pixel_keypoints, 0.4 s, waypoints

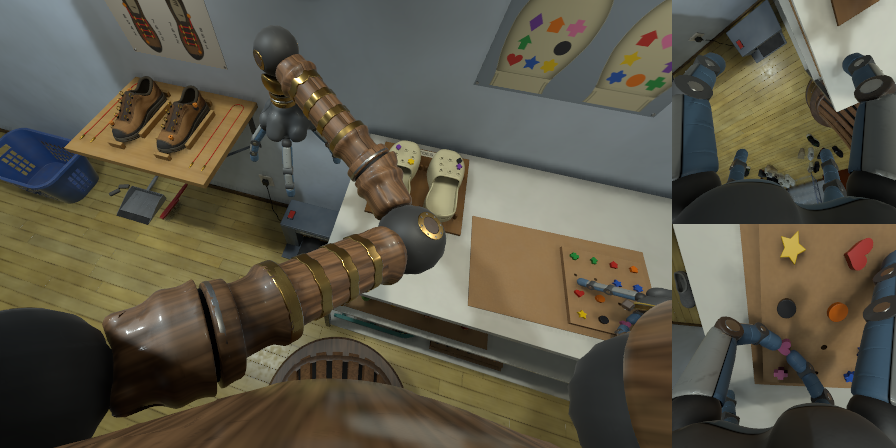R 791 277 807, 0 48 88, 83 -50 27, 17, tips 0 -18 163, 142 0 161, 0 19 163, -143 0 160. L -108 -178 787, 1 49 87, 100 3 -2, 195, tips 0 110 179, 110 0 179, 0 -110 179, -110 0 179. Base. Camera 859, 0 -49 -87

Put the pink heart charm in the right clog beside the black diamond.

R836632477788651481795642479t500501499i498500501m500498499r505500504 L452346500 B500500500
